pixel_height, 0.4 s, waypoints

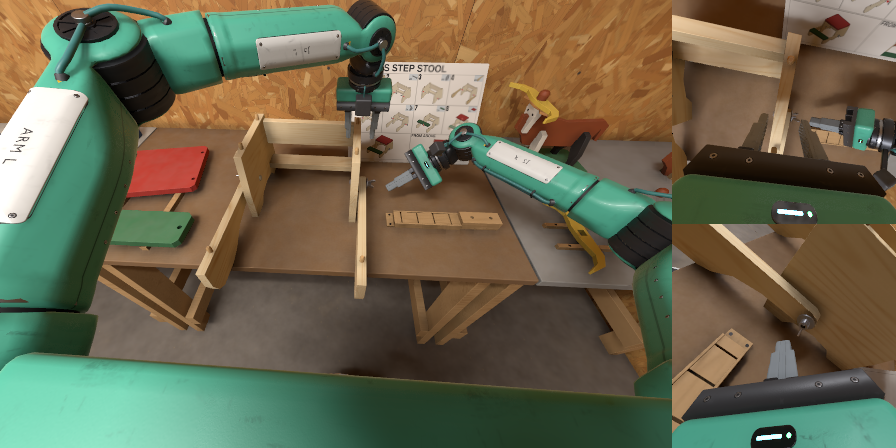R 154 465 515, -79 60 -9, -49 -53 70, 0. L 59 322 551, 2 99 17, 100 -1 -7, 46. Base. Camera 537, 0 77 63, 100 0 0

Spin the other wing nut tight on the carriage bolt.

R390187071556478515500 L360131215500500500500 B500500500
